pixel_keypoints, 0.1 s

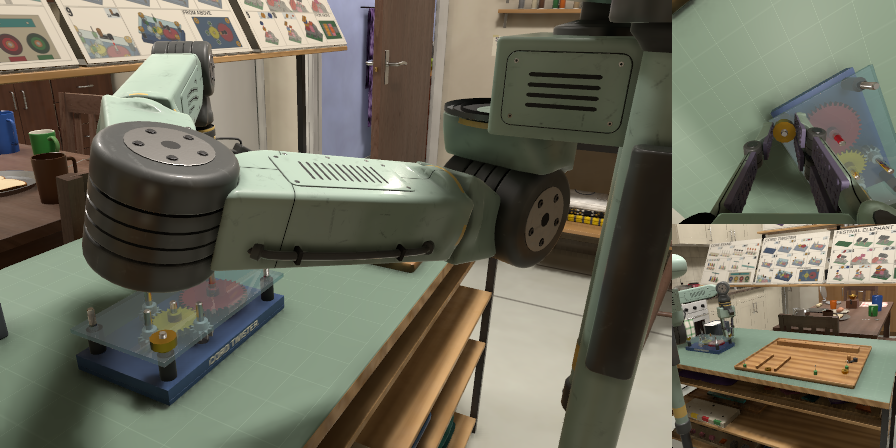R -192 32 758, 0 93 37, 55 31 -78, 26. Base. Camera 384, 0 -93 -36

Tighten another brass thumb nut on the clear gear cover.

R359411499369523501365541498 B500500500
